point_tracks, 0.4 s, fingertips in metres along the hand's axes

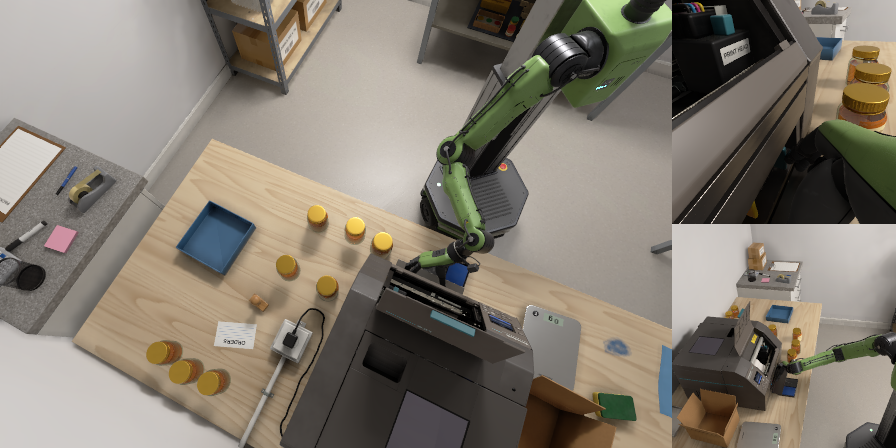R 280 187 1110, -10 81 57, -94 -26 21, 96, tips 15 -13 123, 21 105 124, 4 106 125, -13 107 122. Base. Camera 1172, -2 -35 -94
0: (433.1, 253.3, 1.041)
1: (441.8, 287.7, 1.098)
2: (405.3, 276.8, 1.122)
3 thumb: (0.015, -0.013, 0.123)
4 index: (0.021, 0.105, 0.124)
5 middle: (0.004, 0.106, 0.125)
6 ring: (-0.013, 0.107, 0.122)
base: (0.000, 0.000, 0.000)

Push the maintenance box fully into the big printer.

0: (432.4, 255.0, 1.038)
1: (441.2, 289.5, 1.095)
2: (404.6, 278.6, 1.119)
4 index: (0.022, 0.106, 0.124)
